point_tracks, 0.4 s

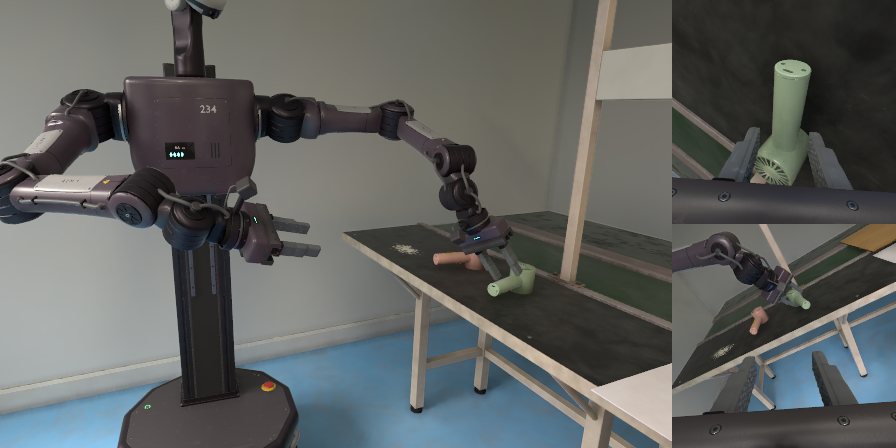R -51 27 805, 85 14 51, 34 61 -72, 53. L 384 108 1022, 54 83 10, -55 27 79, 46. Camera 406, 1 -97 -25
0: (241.9, 229.5, 0.744)
1: (300.4, 225.5, 0.832)
2: (312.4, 251.5, 0.779)
10: (477.7, 226.5, 1.010)
11: (493.0, 273.4, 1.048)
12: (517.7, 268.0, 0.995)

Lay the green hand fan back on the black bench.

0: (241.7, 229.4, 0.744)
1: (300.2, 225.5, 0.832)
2: (312.2, 251.4, 0.779)
10: (458.3, 209.2, 1.012)
11: (476.9, 256.5, 1.052)
12: (507.5, 243.9, 0.981)
